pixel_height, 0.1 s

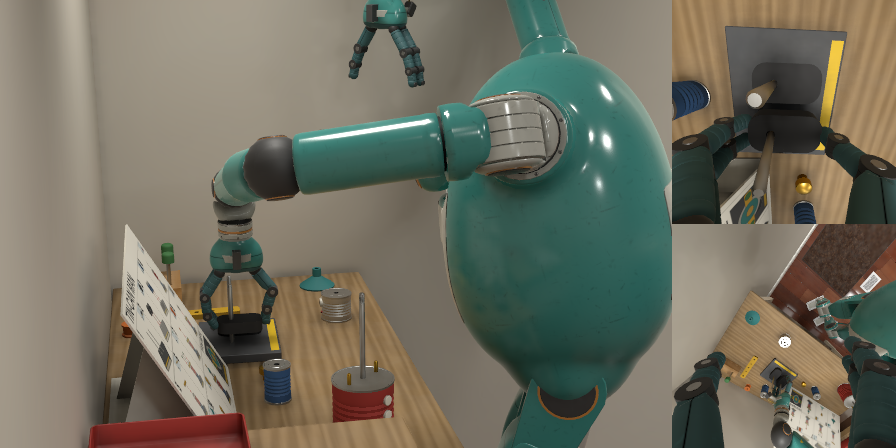R 86 301 2091, -1 100 1, 76 1 -65, 126, tips 0 -75 146, 12 74 147, -12 74 147. L -180 682 1830, 0 100 1, 99 0 11, 71, tips 0 46 146, 12 -42 146, -12 -42 147. Base. Camera 745, 0 27 96, 100 2 0

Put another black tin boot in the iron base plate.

L239326045500500500485t500473495i500522496m500522496 B500500500
